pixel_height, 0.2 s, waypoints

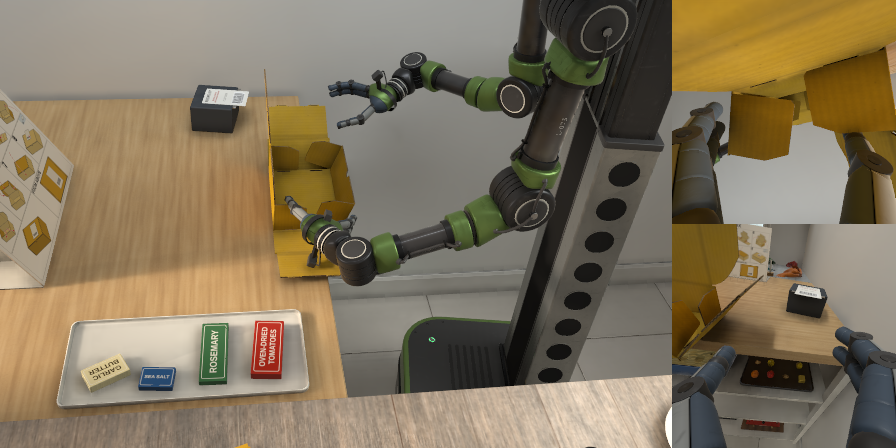R 58 1015 1698, -97 22 -12, -17 -22 96, 110, tips 0 -64 145, 12 63 147, -12 62 147. L 18 1041 1287, -2 35 94, -94 -32 10, 126, tips 0 75 145, 12 -73 146, -12 -74 147. Base. Camera 1096, 3 64 77, 100 -5 0

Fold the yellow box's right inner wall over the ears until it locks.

R319106079500497500501t500499500i500500500m500500500 L320214046500500494491t500490504i500499500m500501500 B500500500
